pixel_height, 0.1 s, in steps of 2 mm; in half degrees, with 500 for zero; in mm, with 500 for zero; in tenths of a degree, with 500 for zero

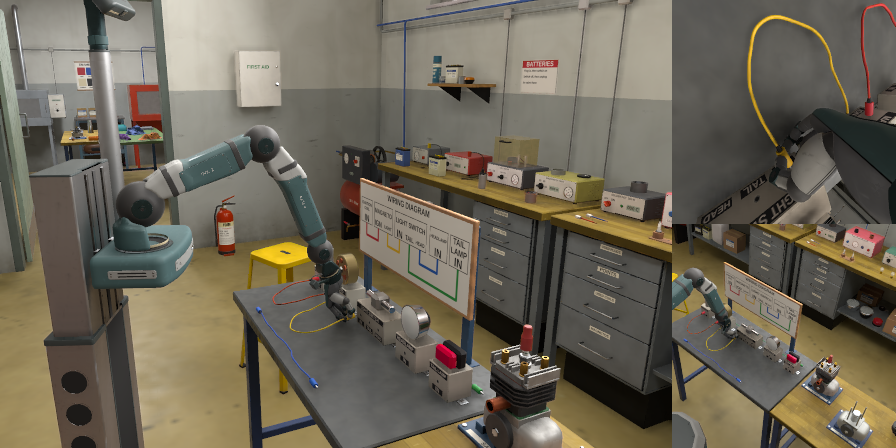R 46 712 1500, 68 66 -32, -33 67 67, 2, tips 18 35 106, 19 57 108, 6 45 63. Base. Camera 1521, 0 27 96, 100 0 0

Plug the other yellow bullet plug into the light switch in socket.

R352318405500504504499t500508496i501492494m500500499 B500500500
